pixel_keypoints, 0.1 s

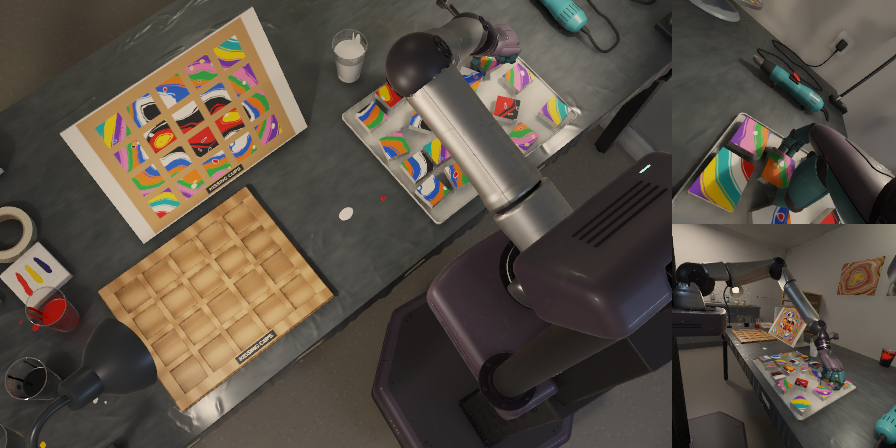R 335 -362 1640, 0 34 94, 84 -52 18, 47, tips 15 14 125, 24 77 126, 6 77 126, -10 40 66, -21 39 60. Base. Camera 1448, 0 -34 -94

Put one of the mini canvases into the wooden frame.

R662203499642259500660243498t501516498i499494499m500494498r500500497l501500497
